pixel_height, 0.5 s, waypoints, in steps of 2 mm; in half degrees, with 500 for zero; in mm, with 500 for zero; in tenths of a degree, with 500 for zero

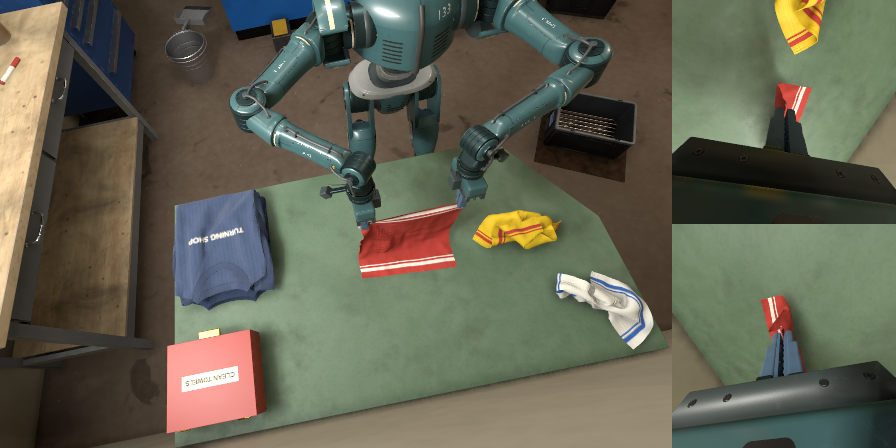R 6 853 354, 4 98 -22, -16 22 96, 3. L 268 853 409, 4 98 -21, 17 -21 -96, 3. Base. Camera 1843, -7 92 38, 100 8 0

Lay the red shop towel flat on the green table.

R353197433504500501503 L437179433503500500503 B500500500
